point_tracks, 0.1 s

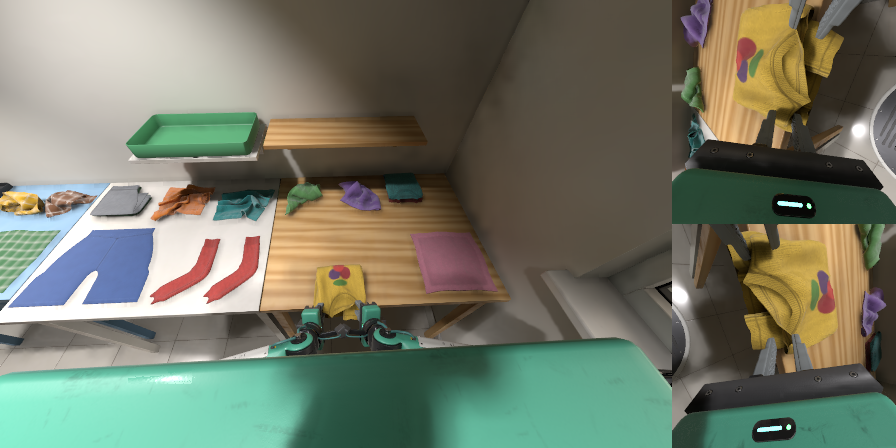R 76 279 743, -22 -11 97, 2 -99 -10, 24. L -49 285 735, 15 -11 98, 11 99 10, 24. Base. Head -3 52. Camera 791, 0 -62 -78
0: (371.6, 327.3, 0.626)
1: (357.6, 313.5, 0.745)
2: (358.0, 300.8, 0.741)
10: (310.5, 331.3, 0.617)
11: (320.8, 316.3, 0.737)
12: (319.1, 303.4, 0.732)
base: (0.000, 0.000, 0.000)
head: (-0.051, 0.900)

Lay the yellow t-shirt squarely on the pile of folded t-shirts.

0: (371.8, 334.3, 0.615)
1: (358.4, 317.8, 0.734)
2: (358.0, 305.3, 0.728)
10: (311.0, 338.5, 0.605)
11: (320.4, 320.6, 0.726)
12: (319.8, 307.8, 0.719)
